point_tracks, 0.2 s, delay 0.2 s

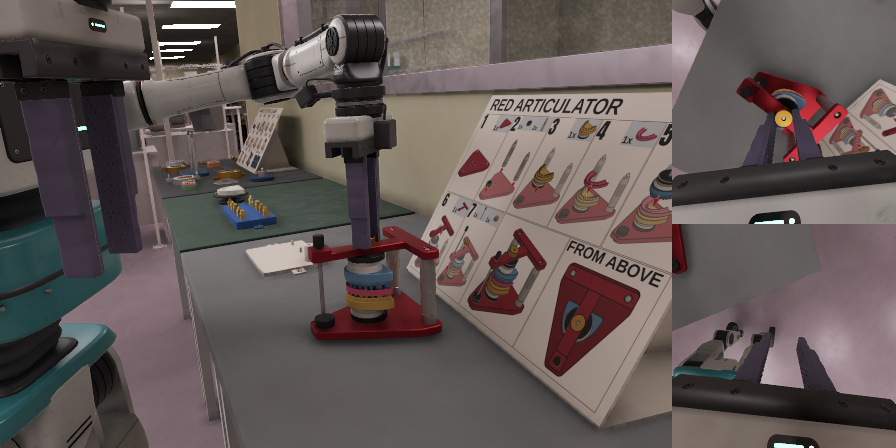R -170 17 371, 6 97 25, -13 26 -96, 43. L 42 17 705, 7 97 25, 42 -25 87, 26. Base. Camera 1238, -7 -97 -25
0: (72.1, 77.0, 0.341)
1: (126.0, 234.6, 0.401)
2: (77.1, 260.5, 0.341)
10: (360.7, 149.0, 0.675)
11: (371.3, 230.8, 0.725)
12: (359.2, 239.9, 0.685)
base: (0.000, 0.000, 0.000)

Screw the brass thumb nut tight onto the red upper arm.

0: (72.1, 76.9, 0.342)
1: (126.1, 234.4, 0.402)
2: (77.3, 260.3, 0.342)
10: (360.0, 149.0, 0.676)
11: (372.5, 229.3, 0.732)
12: (357.0, 241.1, 0.681)
